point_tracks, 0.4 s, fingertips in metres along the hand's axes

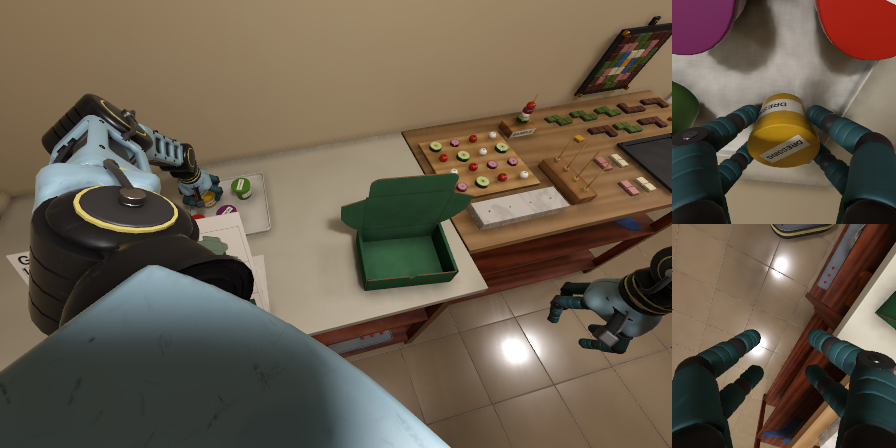R 430 178 520, 0 56 83, -65 -63 43, 39, tips 18 -27 131, 19 28 132, -19 28 131, -19 -27 131. L -405 -87 900, -11 33 94, -91 35 -23, 40, tips 19 27 131, 19 -29 131, -19 -31 131, -19 30 131. Base. Head 41 56. Camera 739, 0 -56 -83
0: (631.4, 298.6, 0.421)
1: (591.6, 335.1, 0.508)
2: (558.6, 309.5, 0.533)
3 thumb: (0.018, -0.027, 0.131)
4 index: (0.019, 0.028, 0.132)
5 middle: (-0.019, 0.028, 0.131)
6 ring: (-0.019, -0.027, 0.131)
10: (190.6, 176.6, 0.787)
11: (194.5, 198.3, 0.893)
12: (214.1, 192.0, 0.906)
13 thumb: (0.019, 0.027, 0.131)
14 index: (0.019, -0.029, 0.131)
15 middle: (-0.019, -0.031, 0.131)
16 ring: (-0.019, 0.030, 0.131)
base: (0.000, 0.000, 0.000)
head: (0.720, 0.979)

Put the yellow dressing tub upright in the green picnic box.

0: (631.4, 298.6, 0.421)
1: (591.6, 335.1, 0.508)
2: (558.5, 309.4, 0.533)
6 ring: (-0.019, -0.028, 0.130)
10: (190.7, 176.6, 0.787)
11: (197.5, 197.3, 0.895)
12: (211.3, 192.9, 0.905)
13 thumb: (0.019, 0.021, 0.129)
14 index: (0.019, -0.019, 0.129)
15 middle: (-0.019, -0.021, 0.129)
16 ring: (-0.019, 0.021, 0.129)
